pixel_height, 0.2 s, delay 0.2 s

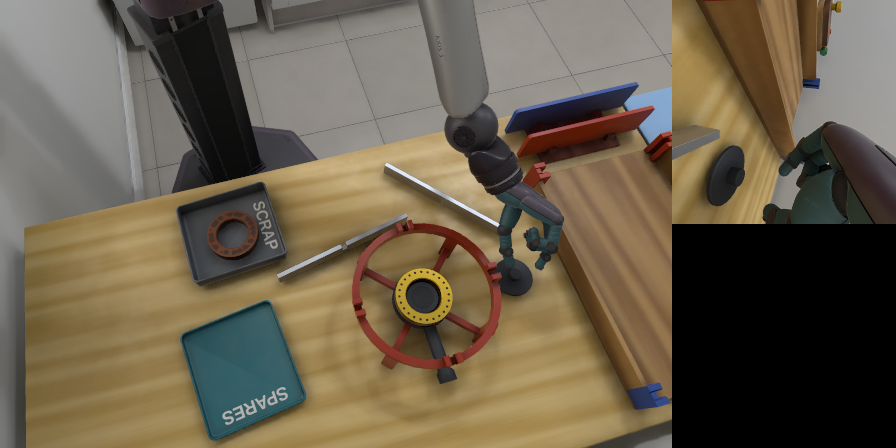R 308 733 269, -3 64 -77, 100 0 -5, 19, tips 15 23 124, 15 70 125, 6 44 74, -10 40 66, -22 39 60. Camera 807, 0 91 41, 100 0 0

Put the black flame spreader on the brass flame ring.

R518266045500500500499t500500500i500500500m500500500r500499500l500500500
